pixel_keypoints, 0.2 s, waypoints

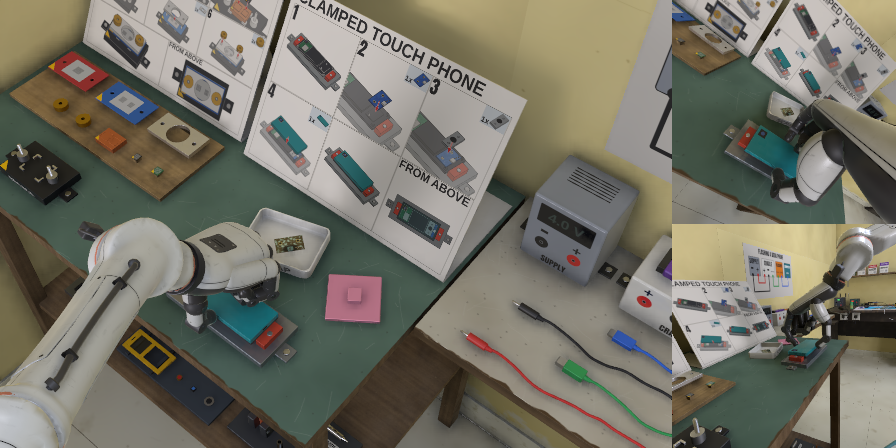R -154 109 1208, 0 62 78, 64 -60 48, 35, tips 20 28 164, 21 106 165, 9 62 106, -14 57 94, -30 55 84. Camera 1050, 0 -62 -78

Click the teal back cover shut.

R385539501381631502404597501t501500500i500500500m500500500r500500500l500500500
